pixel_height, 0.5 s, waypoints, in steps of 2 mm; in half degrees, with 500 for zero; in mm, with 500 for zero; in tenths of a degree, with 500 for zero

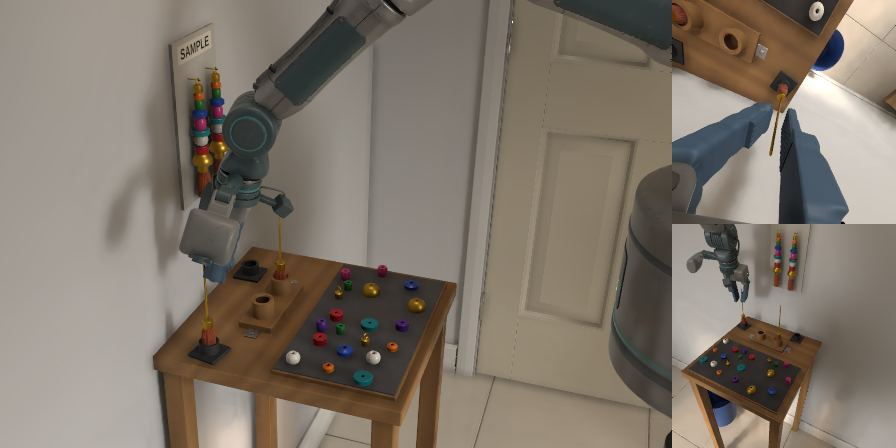R -173 652 1118, -26 97 4, -16 0 -99, 16. Base. Camera 1609, 0 45 89, 100 -1 0

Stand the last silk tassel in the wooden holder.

R208303447500500501497 B500500500
